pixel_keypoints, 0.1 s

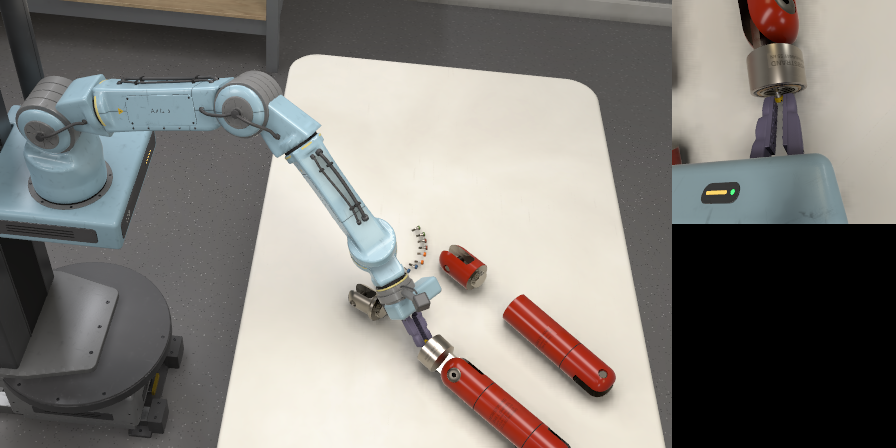R 153 206 1553, 46 88 15, -74 47 -49, 8. Base. Camera 1317, 6 -67 -74

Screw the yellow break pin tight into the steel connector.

R554580498587662497579671498
